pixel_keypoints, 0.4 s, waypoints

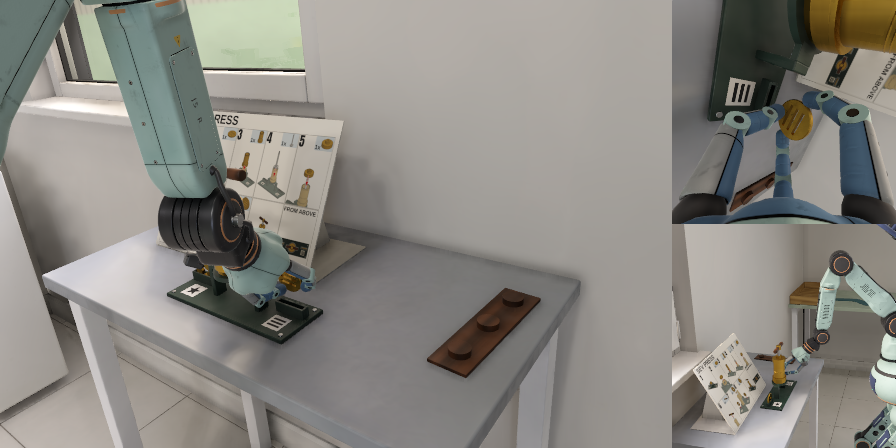R -82 91 835, 27 38 88, 54 -82 19, 34, tips 0 -8 146, 30 15 148, -31 16 149. Base. Camera 470, -8 -92 -39

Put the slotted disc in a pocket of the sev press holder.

R415562505439615505453583503i494500499m506499498 B500500500
